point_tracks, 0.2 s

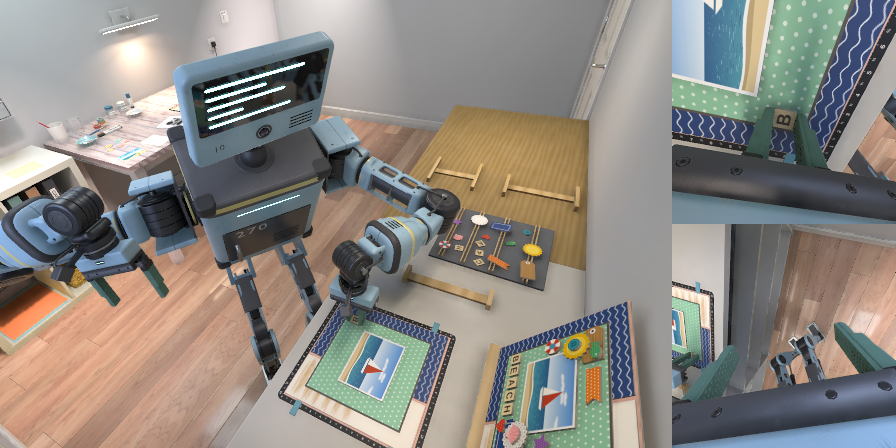R -413 148 772, 28 82 50, -96 20 21, 110. L 50 242 958, 7 77 63, -89 -24 39, 23. Base. Camera 819, -7 -77 -63
0: (102.6, 248.6, 0.712)
1: (163.5, 289.0, 0.758)
2: (110.6, 298.8, 0.785)
10: (352.8, 285.8, 0.883)
11: (346.9, 313.9, 0.967)
12: (362.3, 319.7, 0.950)
base: (0.000, 0.000, 0.000)

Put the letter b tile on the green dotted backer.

0: (102.5, 248.7, 0.712)
1: (163.5, 289.1, 0.758)
2: (110.5, 298.9, 0.785)
10: (352.7, 286.1, 0.884)
11: (347.9, 314.5, 0.967)
12: (361.1, 319.5, 0.953)
